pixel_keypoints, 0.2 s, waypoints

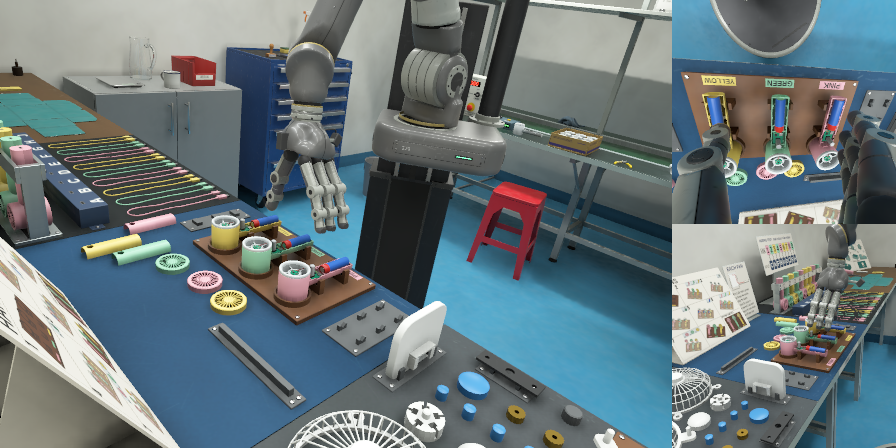R -73 -30 964, -9 96 26, 72 25 -65, 151, tips 0 -87 178, 30 92 178, 0 88 179, -30 92 178. Base. Camera 502, 12 -90 -42

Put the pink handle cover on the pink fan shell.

R467387500435463502494493498t500494497i500499501m500502499r500499500 B500500500
